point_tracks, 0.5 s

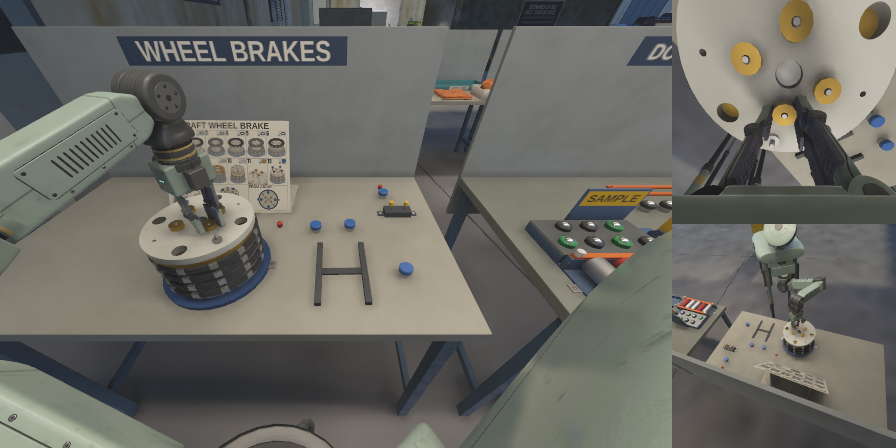R -279 -5 521, 0 77 64, 53 -55 65, 27. Base. Head -34 40. Camera 510, 0 -77 -64
0: (183.7, 170.5, 0.444)
1: (196.4, 226.8, 0.506)
2: (215.5, 215.0, 0.536)
base: (0.000, 0.000, 0.000)
head: (-0.599, 0.699)

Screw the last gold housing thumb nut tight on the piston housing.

0: (184.1, 170.6, 0.446)
1: (198.1, 220.2, 0.524)
2: (214.2, 221.2, 0.521)
head: (-0.598, 0.699)
